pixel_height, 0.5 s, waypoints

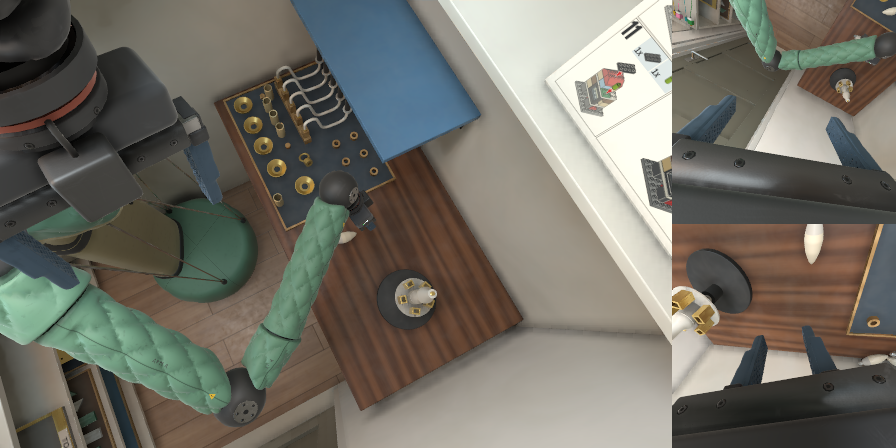R 105 978 255, 39 92 -8, -50 28 82, 43. L -146 283 67, -3 96 -29, 77 20 61, 110. Base. Camera 1215, 2 97 24, 100 -2 0

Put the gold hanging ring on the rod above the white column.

R347187172462438517503 L139225933500500500500 B500500500
